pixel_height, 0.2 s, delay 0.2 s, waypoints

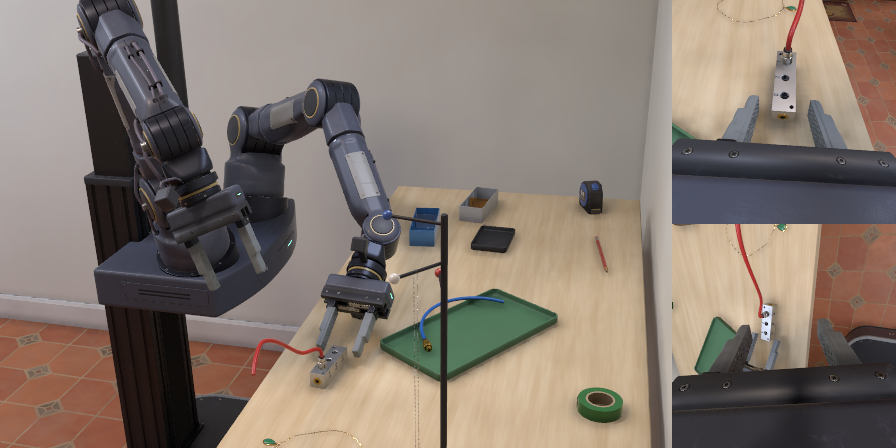R -173 542 1172, 35 91 -22, -90 39 17, 70. L -24 708 1236, -34 51 -79, -92 0 40, 53. Camera 734, -2 37 93, 100 4 0

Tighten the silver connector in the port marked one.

R235272192500500500500 L347310070499500500515
